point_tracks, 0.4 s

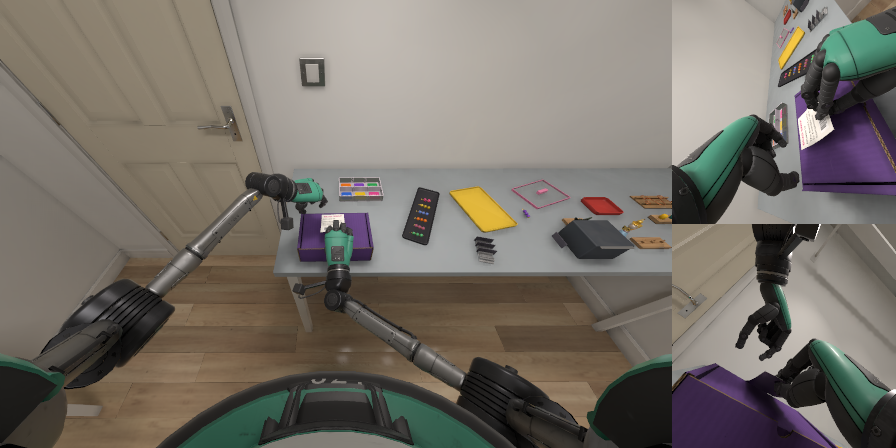R -12 16 684, -2 -41 91, 0 -91 -41, 0, tips 15 39 124, 21 49 125, 4 51 125, -12 47 121, -27 49 109. L -75 -50 708, -5 33 94, -92 35 -17, 26, tips 15 -19 125, 16 -76 126, 6 -43 74, -10 -40 66, -22 -39 60. Base. Head 0 48. Camera 641, 0 -66 -75
0: (331.6, 248.4, 0.575)
1: (331.3, 231.2, 0.688)
2: (331.2, 225.3, 0.680)
3: (0.015, 0.039, 0.124)
4: (0.021, 0.049, 0.125)
5: (0.004, 0.051, 0.125)
6: (-0.012, 0.047, 0.121)
7: (-0.027, 0.049, 0.109)
10: (309.4, 189.3, 0.595)
11: (304.6, 209.5, 0.704)
12: (318.2, 204.6, 0.712)
13: (0.015, -0.019, 0.125)
14: (0.016, -0.076, 0.126)
15: (0.006, -0.043, 0.074)
16: (-0.010, -0.040, 0.066)
17: (-0.022, -0.039, 0.060)
base: (0.000, 0.000, 0.000)
head: (0.000, 0.839)

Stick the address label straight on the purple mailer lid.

0: (331.8, 248.4, 0.575)
1: (331.6, 231.3, 0.689)
2: (331.6, 225.4, 0.681)
3: (0.017, 0.053, 0.119)
4: (0.020, 0.045, 0.123)
5: (0.004, 0.047, 0.123)
6: (-0.012, 0.048, 0.121)
10: (310.8, 190.1, 0.598)
11: (305.8, 209.8, 0.708)
12: (319.7, 205.3, 0.715)
15: (0.006, -0.043, 0.075)
16: (-0.009, -0.040, 0.066)
17: (-0.021, -0.038, 0.059)
